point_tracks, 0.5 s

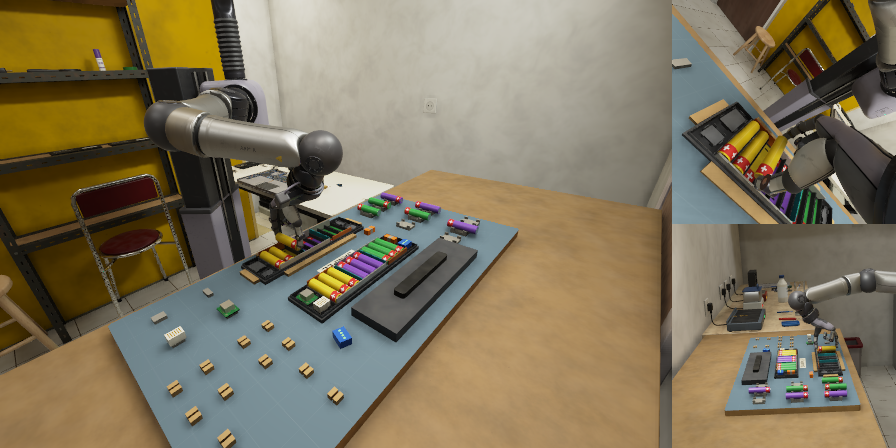R -96 25 611, 4 90 44, -73 -27 63, 41, tips 13 4 105, 12 77 105, 5 38 53, -8 36 47. Base. Camera 350, -4 -90 -44
0: (279.6, 177.7, 0.559)
1: (296.9, 240.2, 0.592)
2: (277.7, 231.3, 0.630)
3: (0.013, 0.004, 0.105)
4: (0.012, 0.077, 0.105)
5: (0.005, 0.038, 0.053)
6: (-0.008, 0.036, 0.047)
base: (0.000, 0.000, 0.000)

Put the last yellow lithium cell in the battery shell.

0: (280.6, 181.2, 0.561)
1: (295.2, 242.1, 0.599)
2: (281.0, 235.3, 0.627)
3: (0.013, 0.015, 0.105)
4: (0.013, 0.067, 0.107)
